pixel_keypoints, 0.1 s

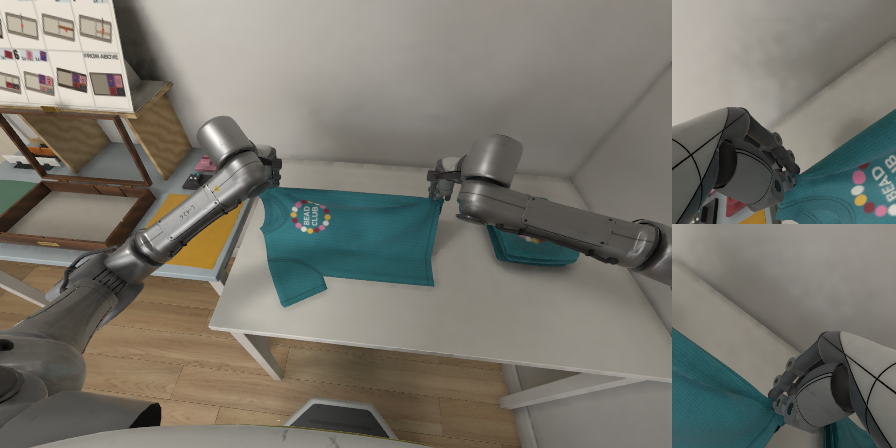R 254 -67 682, 0 60 80, 10 -79 60, 0, tips 19 52 131, 27 61 136, 6 58 135, -11 53 131. L -170 -105 713, 0 60 80, -9 79 -60, 0, tips 19 -52 131, 28 -62 136, 8 -60 136, -11 -53 131. Base. Head 6 50. Camera 659, 0 -63 -77

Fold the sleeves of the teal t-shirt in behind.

R620403458603466463602457464t504531481i493475488m499489494r500500500 L421382459431446464433437465t504470481i493525488m498515492r500500500
